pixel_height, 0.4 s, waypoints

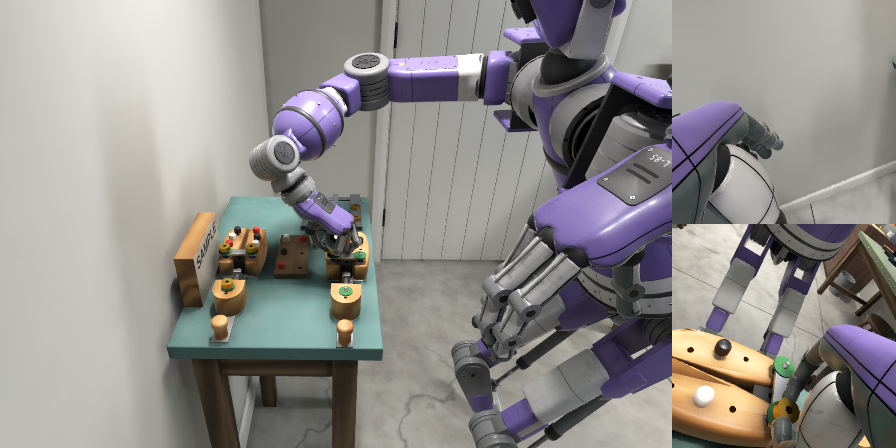R -4 520 735, -1 100 1, 96 1 -28, 6, tips 18 32 107, 19 60 108, 6 44 63, -10 42 56. L 172 241 266, 0 100 0, 99 0 17, 96, tips 15 12 123, 21 -106 124, 4 -106 125, -13 -107 122. Base. Camera 573, 0 52 85, 100 0 0

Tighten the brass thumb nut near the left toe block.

R332254054499534499494t501509495i502489494m500500500r500500500 L559311332500500500500 B500500500
